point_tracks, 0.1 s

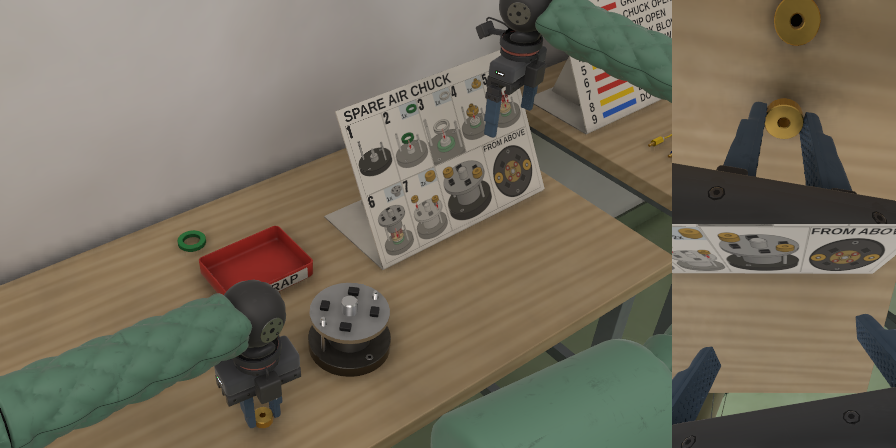R 308 -192 1397, 1 77 63, 67 -48 58, 110. L -108 278 1161, 1 77 63, 88 -30 36, 29. Camera 986, -1 -77 -64
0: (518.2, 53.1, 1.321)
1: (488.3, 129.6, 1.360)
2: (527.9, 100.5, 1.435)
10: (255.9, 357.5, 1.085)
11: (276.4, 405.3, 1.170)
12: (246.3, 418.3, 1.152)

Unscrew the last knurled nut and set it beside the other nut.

0: (518.4, 53.1, 1.321)
1: (488.5, 129.7, 1.360)
2: (528.0, 100.5, 1.434)
10: (256.0, 358.9, 1.087)
11: (273.6, 407.8, 1.170)
12: (249.5, 418.1, 1.156)
